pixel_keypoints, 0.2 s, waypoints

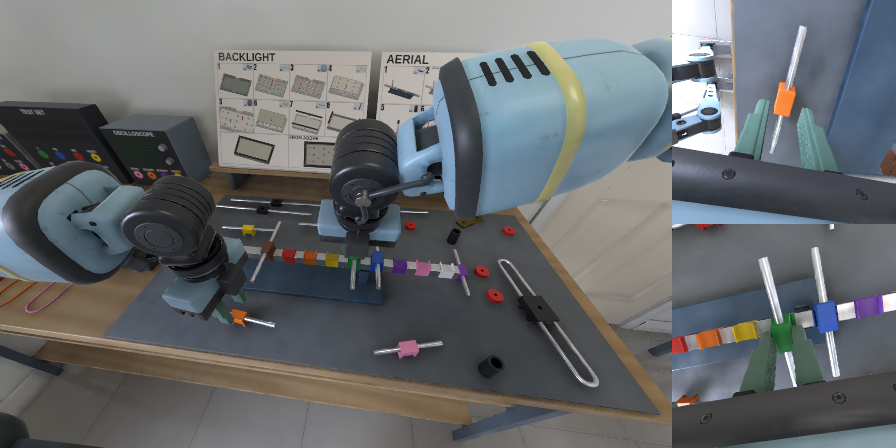R 35 50 409, 2 52 85, 99 8 -8, 17. L -182 145 393, 1 74 67, 23 -65 72, 29. Base. Camera 432, 0 -75 -67

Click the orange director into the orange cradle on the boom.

R521491519513543513523544516 L375570541407612532392649535 B500500500
